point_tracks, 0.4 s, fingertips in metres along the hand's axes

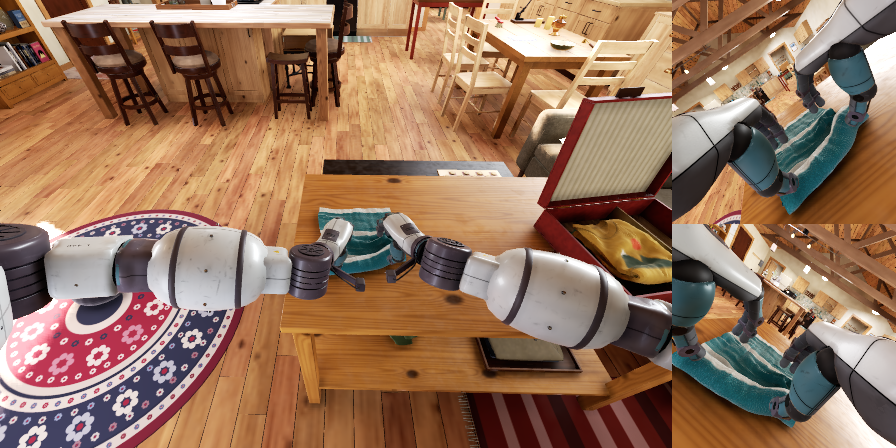R 142 57 788, -9 38 92, -21 -91 35, 55, tips 22 20 153, 30 96 155, 6 96 154. L 16 70 780, 9 38 92, -23 91 -35, 56, tips 21 -20 153, 30 -96 155, 6 -96 155. Base. Head 0 45. Camera 1449, 0 -71 -71
0: (399.4, 227.6, 0.678)
1: (390.3, 256.6, 0.775)
2: (382.7, 231.0, 0.801)
3 thumb: (0.022, 0.020, 0.153)
4 index: (0.030, 0.096, 0.155)
5 middle: (0.006, 0.096, 0.154)
10: (337.0, 233.6, 0.669)
11: (337.8, 262.0, 0.766)
12: (343.9, 235.8, 0.793)
13 thumb: (0.021, -0.020, 0.153)
14 index: (0.030, -0.096, 0.155)
15 middle: (0.006, -0.096, 0.155)
base: (0.000, 0.000, 0.000)
head: (-0.002, 0.785)

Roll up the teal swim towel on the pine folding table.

0: (398.5, 224.9, 0.687)
1: (390.2, 257.4, 0.777)
2: (382.1, 232.1, 0.810)
3 thumb: (0.022, 0.019, 0.153)
4 index: (0.029, 0.097, 0.155)
5 middle: (0.006, 0.097, 0.154)
10: (337.1, 235.2, 0.666)
11: (337.8, 267.1, 0.756)
12: (344.1, 240.5, 0.788)
13 thumb: (0.021, -0.019, 0.153)
14 index: (0.030, -0.097, 0.155)
